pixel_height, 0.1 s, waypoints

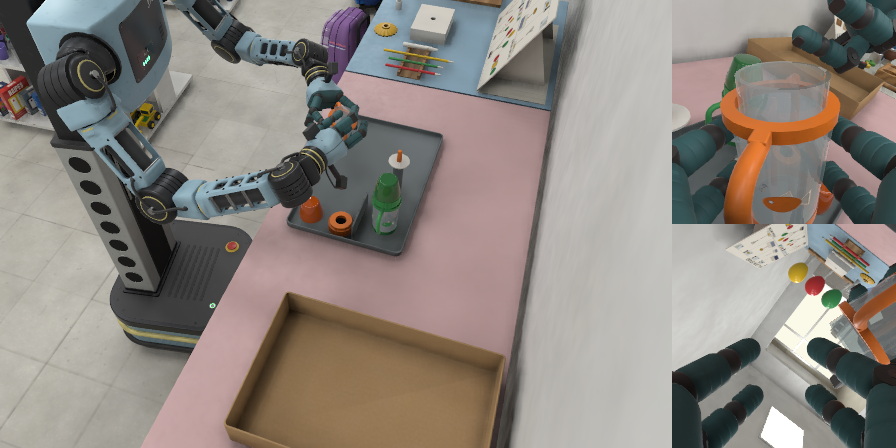R 21 796 935, 52 3 85, -69 60 40, 30, tips 19 -23 131, 19 23 131, -19 23 131, -19 -23 131. L -8 885 1005, 29 26 -92, -90 -25 -35, 51, tips 19 32 130, 19 -35 131, -19 -34 131, -19 32 131. Base. Camera 1060, -1 77 64, 100 1 0

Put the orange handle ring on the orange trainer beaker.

R359114256450490458501t500500500i500500500m500500500r500500500 L337129160515500485486t500470490i500547479m500546479r500456480 B500500500
